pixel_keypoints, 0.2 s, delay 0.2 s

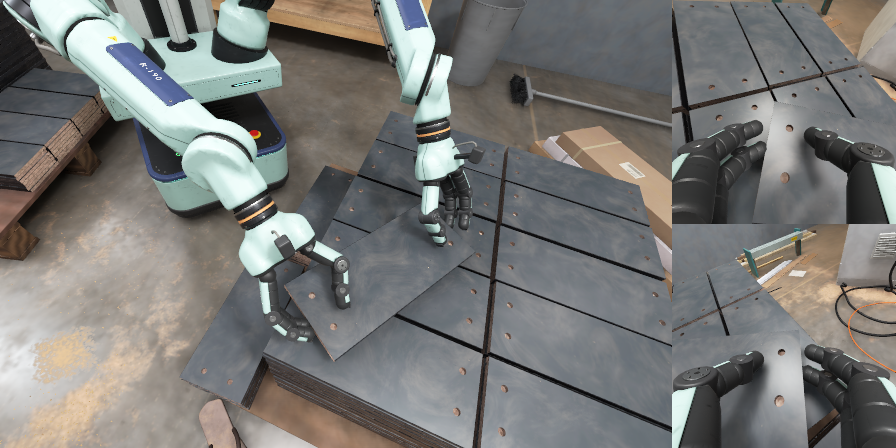R -24 142 495, 49 84 25, -82 54 -22, 50, tips 0 -38 176, 15 36 178, -15 33 177. L 226 7 616, 26 91 32, -65 41 -64, 50, tips 0 38 177, 15 -36 178, -15 -33 177. Camera 881, 8 -59 -81

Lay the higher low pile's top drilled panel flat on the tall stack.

R471535559520606551494634562t500500500i500500500m500469490 L616438516618531519628514504t500499500i500500500m500530490
